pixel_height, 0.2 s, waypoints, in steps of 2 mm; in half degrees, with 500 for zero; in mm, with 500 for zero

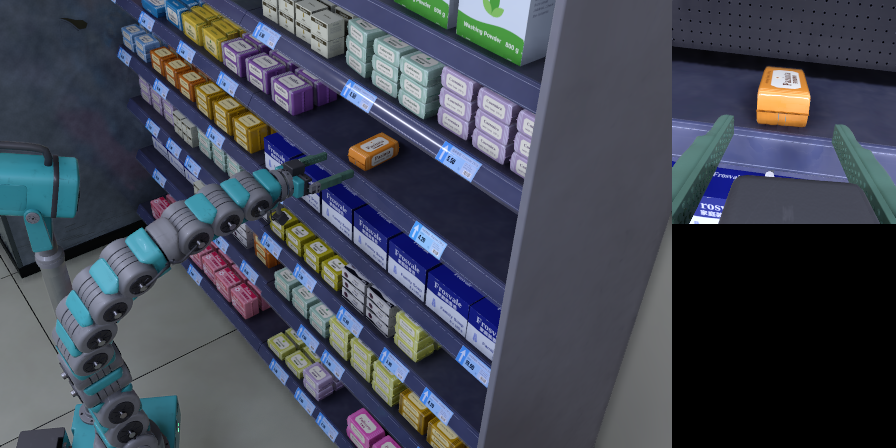R -8 971 1431, 76 12 64, 64 0 -76, 80. Camera 2080, 0 62 78, 100 1 0

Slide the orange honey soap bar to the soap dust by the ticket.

R335164554500500500500
